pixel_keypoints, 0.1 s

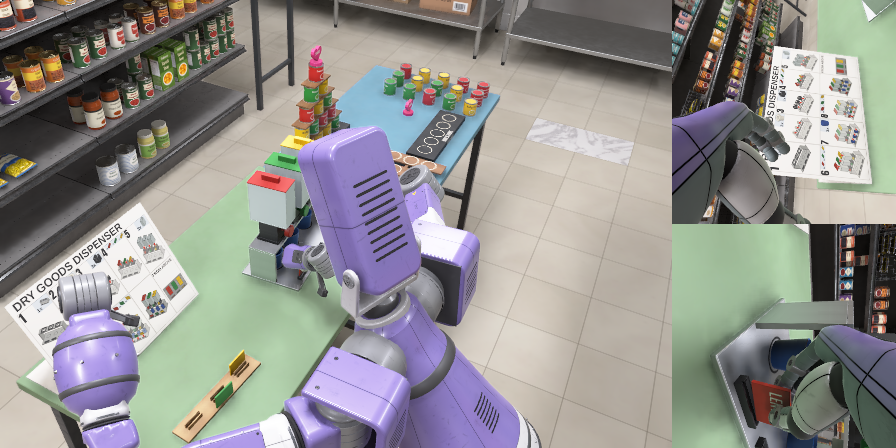R -93 108 1759, 18 9 98, -97 -15 19, 0, tips 15 37 124, 23 54 125, 6 51 125, -10 43 56. L -472 191 1144, -44 73 52, 14 63 -76, 68, tips 15 -5 125, 24 -88 125, 7 -88 125, -10 -40 66. Base. Camera 1248, 3 -78 -63

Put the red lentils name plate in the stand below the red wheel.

R456554503472558502462555503t501510497i499497499m499494497r500500500 L259587500239683498248626502t500500500i500500500m500500500r500500499 B500500500
